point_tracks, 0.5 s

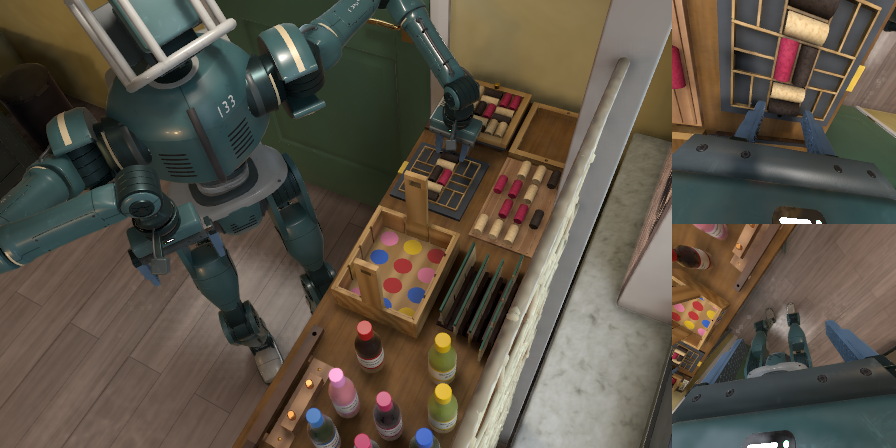R -257 68 1050, 13 55 82, -90 42 -13, 110. L 282 -178 1493, 5 50 87, -88 -39 28, 51. Base. Camera 1221, -13 -55 -82
0: (160.6, 224.1, 0.951)
1: (221.1, 246.4, 1.059)
2: (150.9, 278.3, 1.041)
10: (455.8, 118.7, 1.389)
11: (436.7, 145.2, 1.503)
12: (463.6, 155.6, 1.483)
base: (0.000, 0.000, 0.000)

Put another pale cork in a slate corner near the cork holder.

0: (160.6, 224.2, 0.951)
1: (221.1, 246.5, 1.059)
2: (150.9, 278.4, 1.042)
10: (461.5, 124.7, 1.358)
11: (440.4, 155.4, 1.466)
12: (470.3, 158.8, 1.456)
